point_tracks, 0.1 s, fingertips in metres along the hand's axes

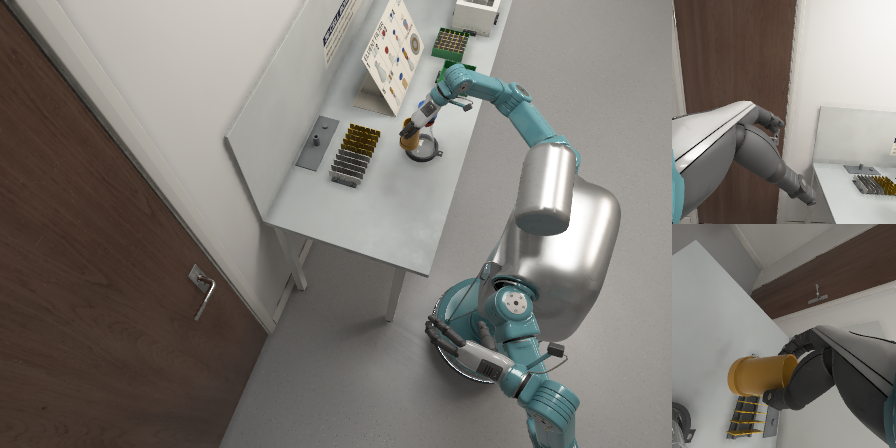R 252 -317 1486, -24 16 96, -70 65 -29, 51, tips 15 14 124, 24 80 125, 7 80 125. L 251 207 929, -19 -46 87, 95 12 27, 96, tips 15 12 123, 21 -106 124, 4 -106 125. Base. Camera 2262, -5 -45 -89
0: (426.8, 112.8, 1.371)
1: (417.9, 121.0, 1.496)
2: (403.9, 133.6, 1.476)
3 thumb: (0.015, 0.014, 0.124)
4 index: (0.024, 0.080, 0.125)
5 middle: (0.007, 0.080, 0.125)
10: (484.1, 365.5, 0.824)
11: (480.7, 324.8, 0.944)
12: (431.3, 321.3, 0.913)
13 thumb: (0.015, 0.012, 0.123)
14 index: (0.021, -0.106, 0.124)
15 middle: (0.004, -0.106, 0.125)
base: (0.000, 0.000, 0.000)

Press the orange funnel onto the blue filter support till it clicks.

0: (435.6, 94.8, 1.349)
1: (424.9, 105.9, 1.472)
2: (413.3, 115.5, 1.457)
3 thumb: (0.016, 0.038, 0.119)
4 index: (0.023, 0.067, 0.123)
5 middle: (0.006, 0.066, 0.122)
10: (484.1, 365.5, 0.824)
11: (480.8, 324.8, 0.944)
12: (431.4, 321.3, 0.913)
